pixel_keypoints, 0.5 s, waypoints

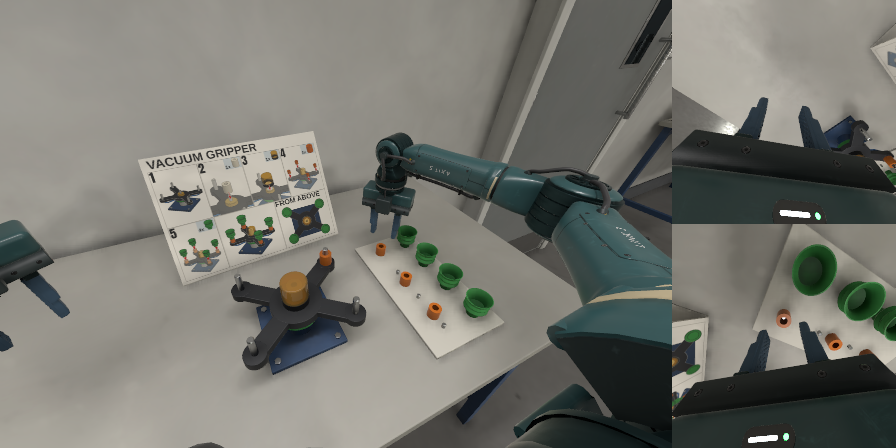R 121 16 667, 0 80 60, 90 26 -36, 42. L -383 123 330, 0 80 60, 58 -49 65, 44. Base. Camera 500, 0 -80 -60

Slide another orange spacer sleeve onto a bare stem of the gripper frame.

R549473549534525543555536544 L125541500228619500160675500 B500500500
